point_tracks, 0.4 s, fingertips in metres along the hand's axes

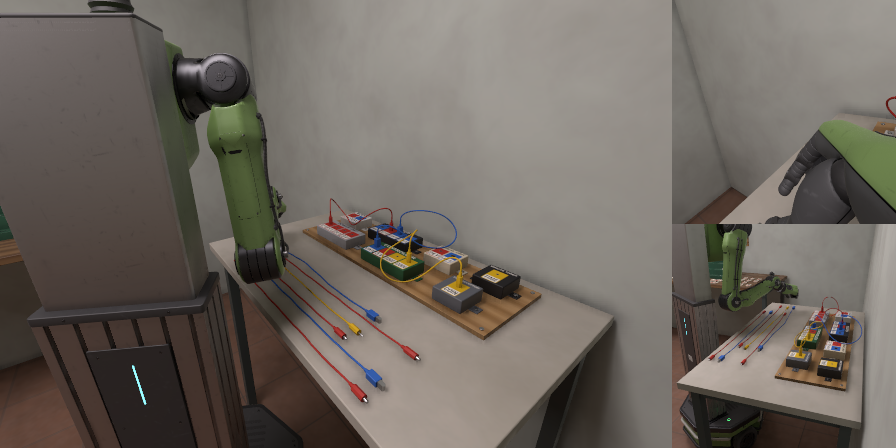R -250 -23 1105, -49 53 69, 55 -43 72, 13, tips 15 27 125, 15 66 125, 6 44 74, -10 40 66. Base. Camera 1258, -2 -93 -36
0: (276.0, 196.2, 1.022)
1: (260.3, 218.3, 1.093)
2: (266.9, 214.4, 1.117)
3 thumb: (0.015, 0.027, 0.125)
4 index: (0.015, 0.066, 0.125)
5 middle: (0.006, 0.044, 0.074)
6 ring: (-0.010, 0.040, 0.066)
base: (0.000, 0.000, 0.000)

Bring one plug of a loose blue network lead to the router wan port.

0: (275.2, 209.7, 1.049)
1: (258.3, 230.9, 1.114)
2: (265.3, 228.0, 1.139)
4 index: (0.015, 0.067, 0.125)
5 middle: (0.006, 0.043, 0.074)
